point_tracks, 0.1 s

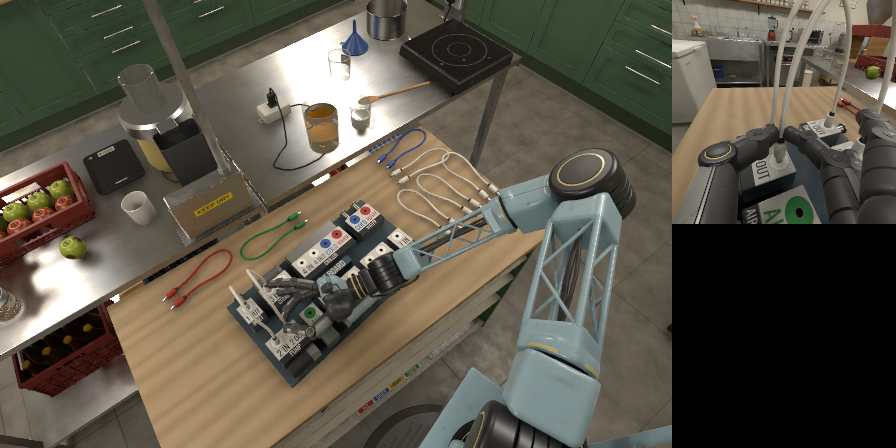R -118 243 1026, -89 45 8, -35 -79 51, 3, tips 0 -18 176, 30 98 175, 0 8 179, -30 94 177. Base. Camera 1087, -7 -55 -83
0: (330.6, 298.7, 1.017)
1: (289.5, 323.6, 1.021)
2: (286.9, 315.3, 1.032)
3: (0.000, -0.018, 0.176)
4: (0.030, 0.098, 0.175)
5: (0.000, 0.008, 0.179)
6: (-0.030, 0.094, 0.177)
base: (0.000, 0.000, 0.000)

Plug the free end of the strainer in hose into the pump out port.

0: (332.8, 299.3, 1.026)
1: (291.2, 322.7, 1.027)
2: (288.9, 315.5, 1.037)
3: (0.000, 0.014, 0.158)
4: (0.030, 0.097, 0.175)
5: (0.000, -0.039, 0.144)
6: (-0.030, 0.095, 0.177)
